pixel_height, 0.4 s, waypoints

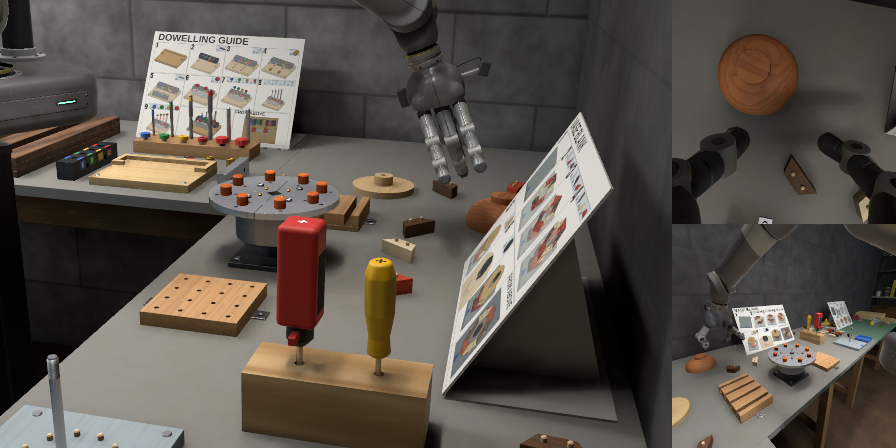R 229 340 1363, 38 93 -1, -7 2 -100, 63, tips 0 -44 176, 30 125 157, 0 42 178, -30 124 157. Camera 478, 1 33 95, 100 -3 0

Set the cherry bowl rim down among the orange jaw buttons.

R501170107499475479501t500500500i500500500m500499500r500499501
